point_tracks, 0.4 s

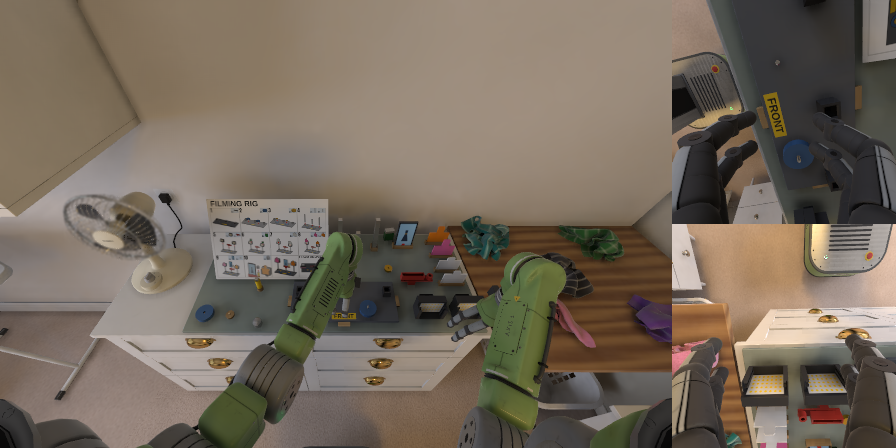R 383 280 672, 0 71 70, -100 0 0, 126, tips 18 -74 147, 18 74 147, -18 74 147, -18 -74 147. L 21 240 800, 1 71 71, 24 -69 68, 58, tips 19 37 146, 18 -37 146, -18 -38 147, -18 37 147. Base. Camera 827, 0 -72 -70
0: (501.5, 307.7, 0.588)
1: (508.3, 329.6, 0.672)
2: (452.8, 329.7, 0.672)
3: (0.018, -0.074, 0.147)
4: (0.018, 0.074, 0.147)
5: (-0.018, 0.074, 0.147)
6: (-0.018, -0.074, 0.147)
10: (342.2, 278.3, 0.716)
11: (344.5, 288.7, 0.827)
12: (338.9, 311.1, 0.773)
13: (0.019, 0.037, 0.146)
14: (0.018, -0.037, 0.146)
15: (-0.018, -0.038, 0.147)
16: (-0.018, 0.037, 0.147)
base: (0.000, 0.000, 0.000)

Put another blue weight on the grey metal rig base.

0: (501.5, 307.7, 0.588)
1: (508.4, 329.6, 0.672)
2: (452.8, 329.7, 0.672)
10: (303.0, 277.4, 0.705)
11: (305.0, 288.5, 0.816)
12: (307.8, 311.2, 0.761)
15: (-0.018, -0.037, 0.147)
16: (-0.018, 0.038, 0.147)
